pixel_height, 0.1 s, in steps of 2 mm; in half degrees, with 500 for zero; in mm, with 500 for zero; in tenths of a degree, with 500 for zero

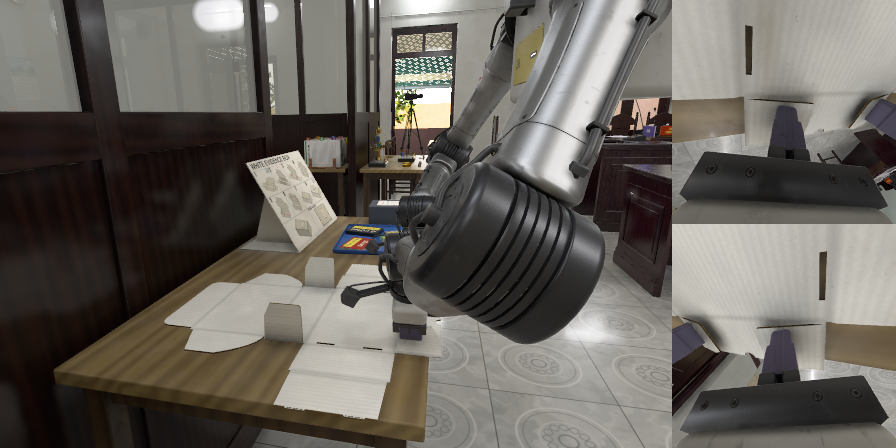R 159 368 809, -8 93 -35, 21 36 91, 0. L 122 368 647, 8 94 34, 21 -35 91, 0. Base. Camera 1172, -1 26 97, 100 3 0

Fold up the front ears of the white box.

R414294400506500499500 L410332400495500501501
